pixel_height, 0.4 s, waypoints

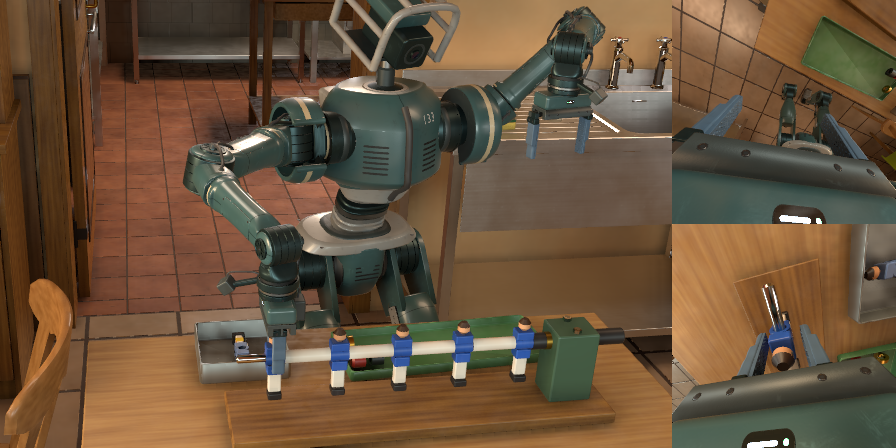R -61 852 1423, 0 100 -1, -19 1 98, 44. L 476 612 1885, 0 100 0, -91 0 -41, 110. Base. Camera 984, 2 39 92, 100 -5 0

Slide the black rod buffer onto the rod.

R275353141500500500500 L555149372 B500500500
